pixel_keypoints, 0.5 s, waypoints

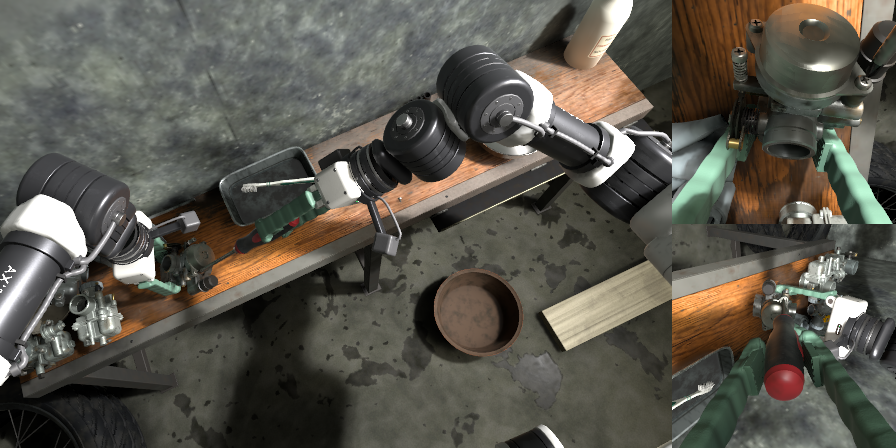R -86 3 665, -76 40 52, -51 14 -85, 27. L -298 86 816, 2 37 93, 21 91 -36, 42. Camera 805, -5 -37 -93

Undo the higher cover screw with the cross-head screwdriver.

R504447498444500482436503516 L305540504334593505331552501
